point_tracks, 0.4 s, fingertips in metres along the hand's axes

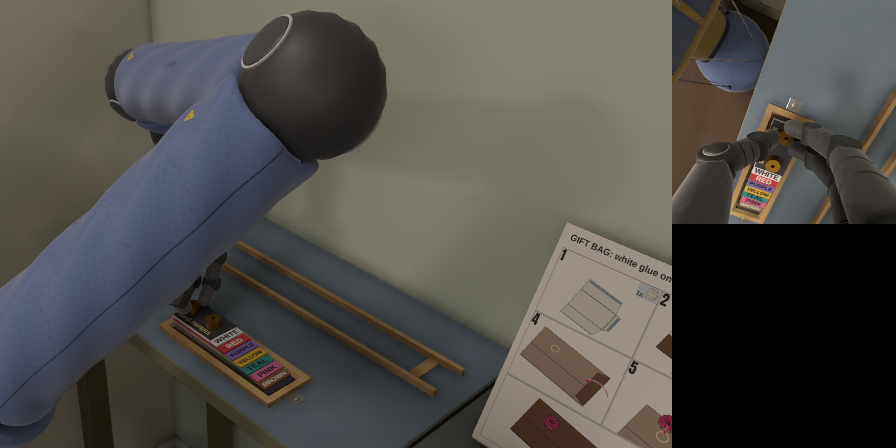R -213 105 1279, -3 88 48, 42 -43 80, 7, tips 0 -16 176, 15 9 177, -15 17 178. Base. Camera 775, 4 -87 -48
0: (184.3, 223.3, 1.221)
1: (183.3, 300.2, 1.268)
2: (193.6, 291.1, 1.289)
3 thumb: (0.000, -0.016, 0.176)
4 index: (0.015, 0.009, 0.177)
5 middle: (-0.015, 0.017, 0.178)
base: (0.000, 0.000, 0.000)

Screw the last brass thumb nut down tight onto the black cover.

0: (184.5, 223.2, 1.221)
1: (181.9, 301.5, 1.265)
2: (195.1, 289.7, 1.293)
3 thumb: (0.000, -0.020, 0.176)
4 index: (0.015, 0.014, 0.178)
5 middle: (-0.015, 0.020, 0.178)
